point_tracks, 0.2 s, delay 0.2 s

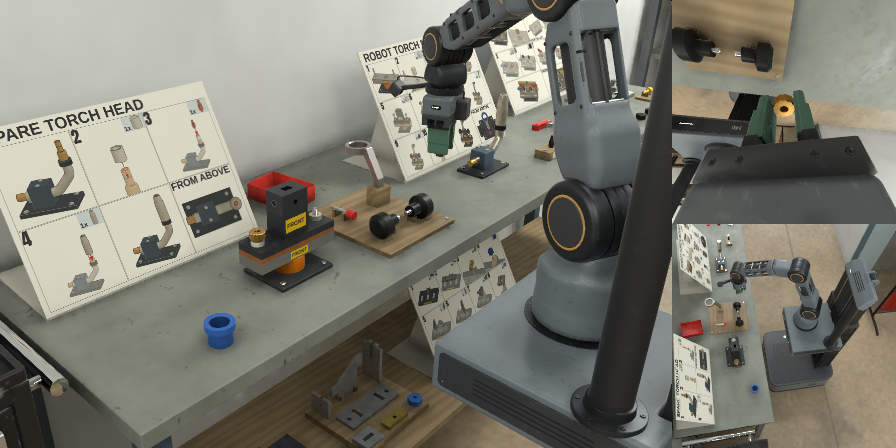R 199 -152 1338, 0 89 45, 40 -42 82, 25. Base. Camera 616, 1 -89 -45
0: (443.9, 81.5, 1.284)
1: (436.3, 147.2, 1.320)
2: (442.8, 139.7, 1.357)
base: (0.000, 0.000, 0.000)

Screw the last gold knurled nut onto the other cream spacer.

0: (401.5, 89.2, 1.232)
1: (399.0, 155.3, 1.277)
2: (397.6, 151.4, 1.295)
